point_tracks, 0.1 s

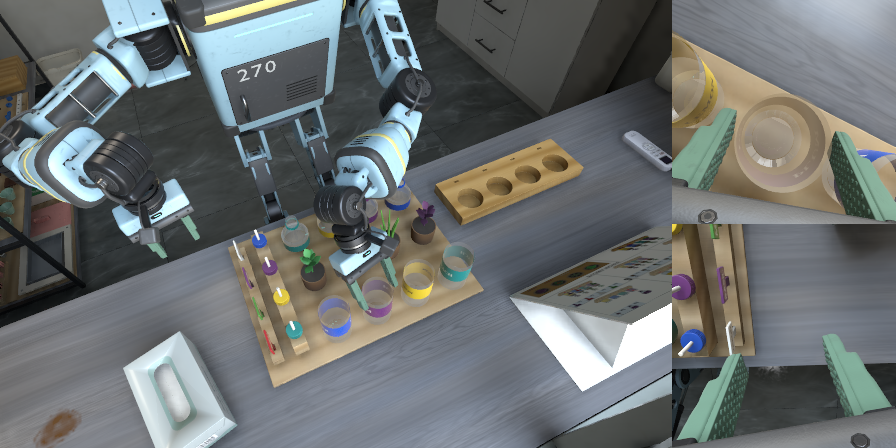R -298 33 751, 8 58 81, -82 50 -28, 56. L 83 135 799, 37 81 46, -78 53 -32, 68. Base. Camera 841, -7 -58 -81
0: (146.7, 200.6, 0.654)
1: (195.0, 230.4, 0.762)
2: (157.3, 251.1, 0.741)
10: (356.0, 243.3, 0.744)
11: (359.7, 303.9, 0.784)
12: (392.8, 278.0, 0.813)
base: (0.000, 0.000, 0.000)

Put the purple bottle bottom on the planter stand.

0: (146.8, 200.4, 0.654)
1: (195.0, 230.3, 0.762)
2: (157.4, 251.0, 0.741)
10: (355.6, 244.0, 0.747)
11: (359.9, 303.9, 0.788)
12: (391.8, 278.9, 0.815)
